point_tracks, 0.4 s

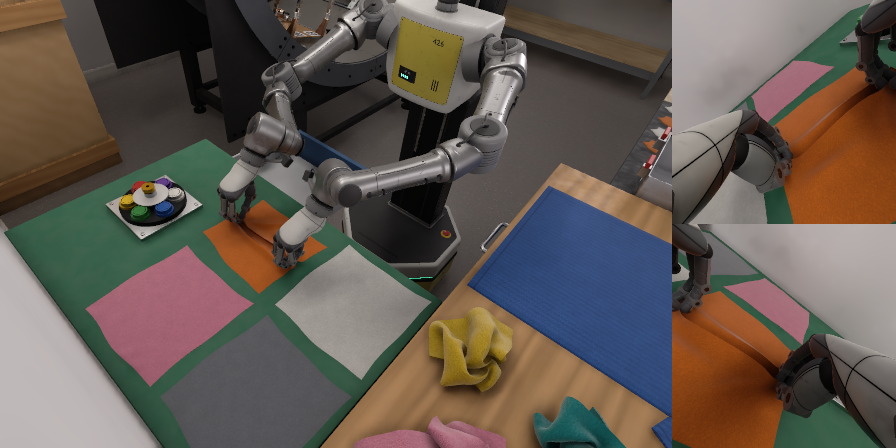R -251 -22 1062, -8 72 69, -66 49 -57, 0, tips 19 50 128, 24 65 134, 7 64 132, -11 44 65. L -109 83 970, -9 71 70, 74 -43 52, 0, tips 19 -52 128, 25 -64 133, 6 -61 131, -11 -44 66. Base. Camera 1593, 6 -70 -71
0: (236.1, 178.7, 0.979)
1: (243.3, 212.7, 1.068)
2: (237.3, 216.3, 1.056)
3: (0.019, 0.050, 0.128)
4: (0.024, 0.065, 0.134)
5: (0.007, 0.064, 0.132)
6: (-0.011, 0.044, 0.065)
10: (290.3, 222.2, 0.885)
11: (293.2, 255.5, 0.975)
12: (286.6, 259.4, 0.964)
13: (0.019, -0.052, 0.128)
14: (0.025, -0.064, 0.133)
15: (0.006, -0.061, 0.131)
16: (-0.011, -0.044, 0.066)
base: (0.000, 0.000, 0.000)

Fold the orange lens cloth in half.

0: (234.5, 179.8, 0.977)
1: (241.8, 213.9, 1.066)
2: (235.8, 217.5, 1.054)
3: (0.019, 0.063, 0.123)
4: (0.023, 0.052, 0.130)
5: (0.006, 0.054, 0.129)
6: (-0.011, 0.045, 0.061)
10: (288.8, 223.4, 0.883)
11: (291.8, 256.6, 0.972)
12: (285.2, 260.6, 0.962)
13: (0.019, -0.060, 0.125)
14: (0.023, -0.053, 0.131)
15: (0.006, -0.055, 0.130)
16: (-0.011, -0.045, 0.062)
